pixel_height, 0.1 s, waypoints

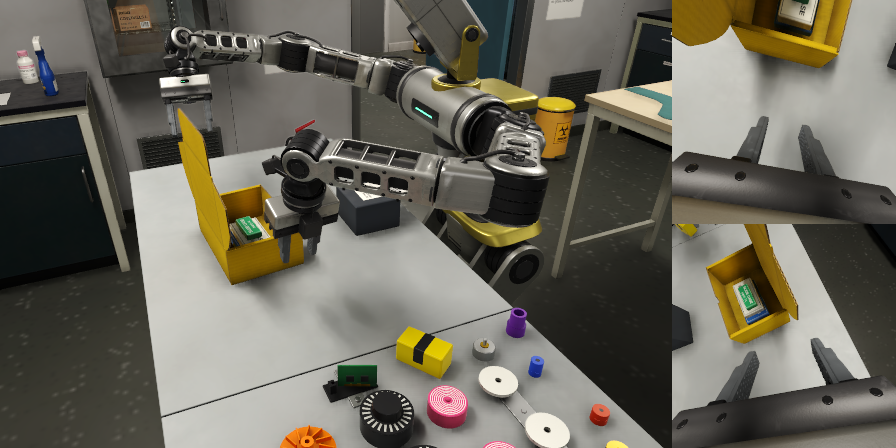R -341 421 1151, 14 81 -57, -97 1 -23, 68. L -77 503 761, -13 96 25, 89 0 46, 41. Base. Camera 623, -1 51 86, 100 2 0

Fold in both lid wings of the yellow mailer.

R189130205501499500500 L279240150513500506500 B500500500
